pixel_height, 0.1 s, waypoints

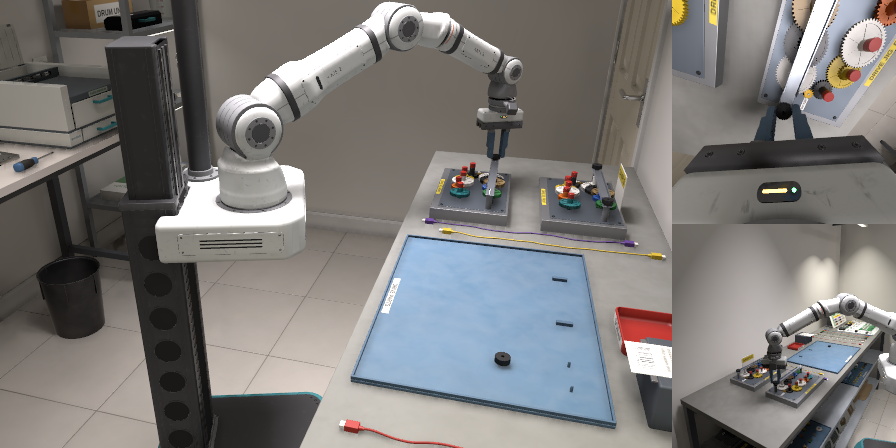R 434 521 1584, 0 100 0, -99 0 -14, 23. Base. Camera 615, 0 42 91, 100 0 0

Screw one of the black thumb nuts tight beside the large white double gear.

R495152093500602501478 B501500500
